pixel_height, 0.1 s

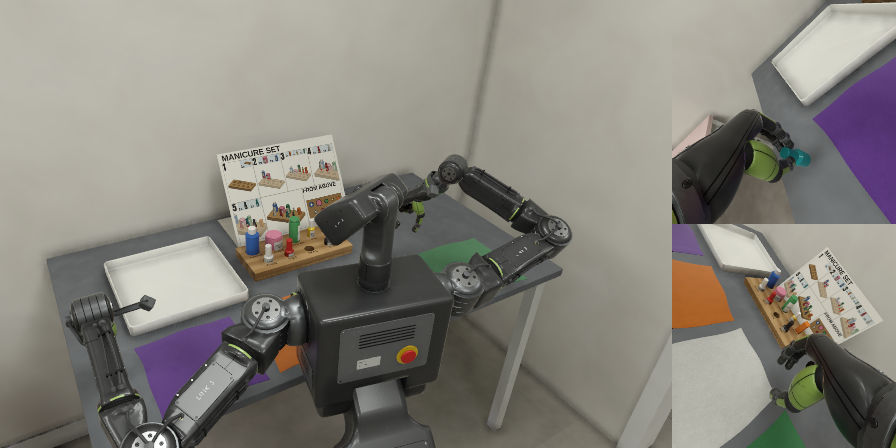R 235 785 1314, 1 100 -1, -89 1 45, 38, tips 15 20 124, 24 73 125, 6 73 125, -10 41 65, -21 39 59. L -461 873 875, 0 100 1, 48 1 -88, 11, tips 15 -32 124, 24 -57 125, 6 -59 125, -10 -41 58, -21 -40 53. Base. Camera 967, 2 51 86, 100 -5 0

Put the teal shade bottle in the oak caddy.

R405225182500500500499t500499500i500500500m500500500r500500500l500500500 L111331131500505500489t500491498i499505498m500504498r500499499l500499499
